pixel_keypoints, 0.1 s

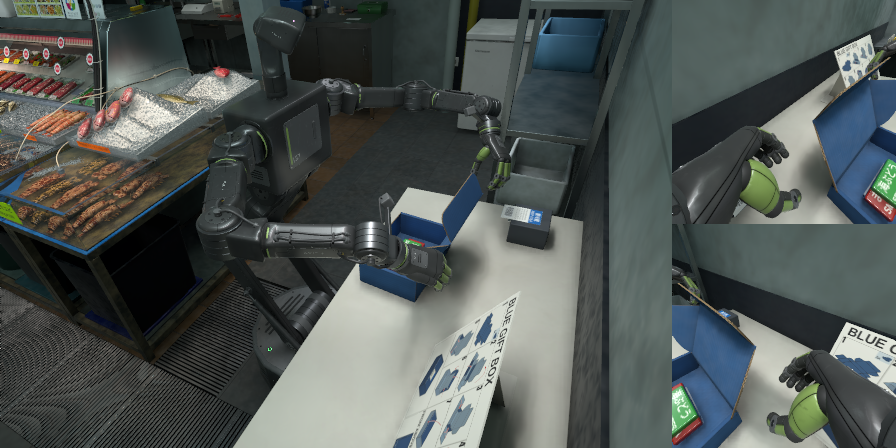R 198 105 931, 14 40 91, 98 7 -18, 45, tips 15 17 124, 21 77 126, 4 76 125, -13 77 122, -28 79 109. L 432 -126 1210, -34 88 34, -57 -47 67, 45, tips 15 -16 125, 21 -77 125, 4 -76 126, -12 -77 122, -28 -79 109. Base. Camera 870, -7 -80 -60

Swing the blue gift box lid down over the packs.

R594546498576572496602570502t500500500i500501500m500500500r500500500l500500500 L667381498641432497654443497t500501500i500500500m500500500r500501500l500501499
